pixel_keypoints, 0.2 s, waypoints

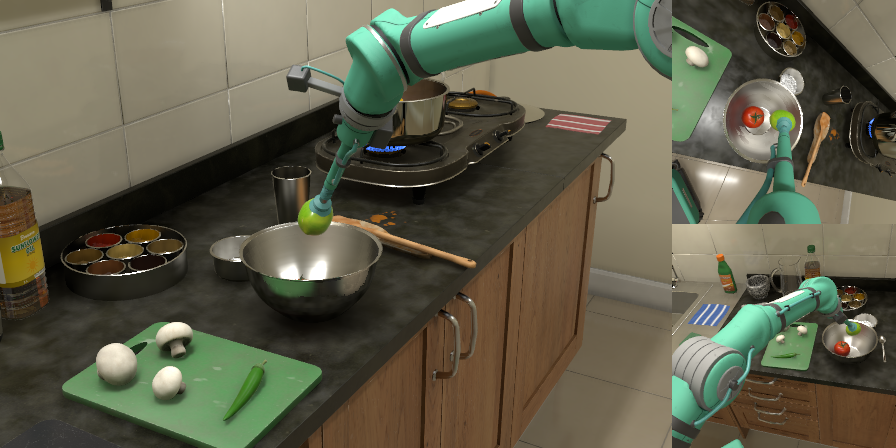R -22 -24 1232, -27 55 79, 0 -82 57, 0. Camera 1448, -2 -92 -39

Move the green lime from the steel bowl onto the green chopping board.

R502397492478484492479467493
